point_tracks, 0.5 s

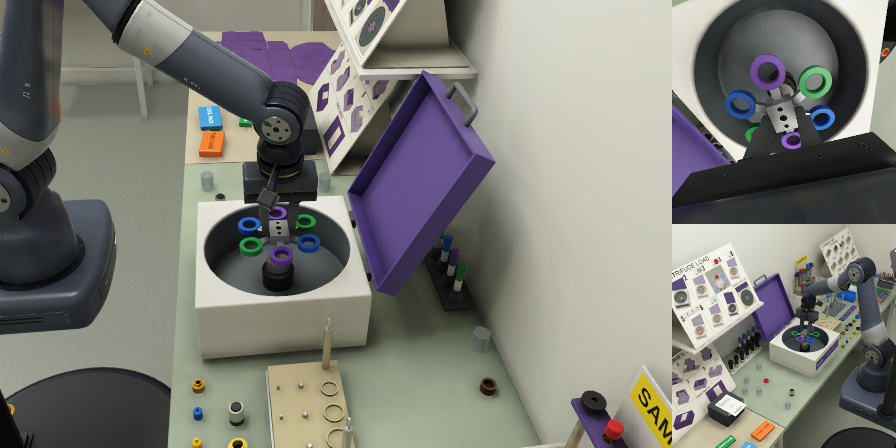R -94 2 1017, -9 69 71, -99 5 -16, 32. Base. Camera 792, 6 -79 -61
0: (279.3, 168.9, 0.931)
1: (293.4, 223.4, 1.021)
2: (261.9, 224.8, 1.013)
base: (0.000, 0.000, 0.000)

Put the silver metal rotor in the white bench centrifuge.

0: (279.1, 175.4, 0.938)
1: (290.1, 229.1, 1.027)
2: (264.9, 230.3, 1.020)
